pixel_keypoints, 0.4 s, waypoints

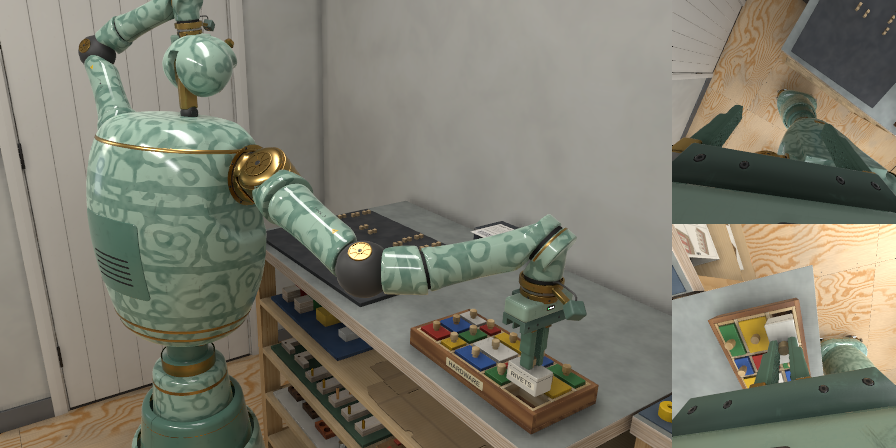R 330 227 1022, 0 94 33, -85 17 -49, 14. L -362 -372 1591, 7 91 41, 78 21 -59, 110. Base. Camera 680, -1 -94 -34

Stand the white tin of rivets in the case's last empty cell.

R700608503697701499688706505 L354217501 B500500500
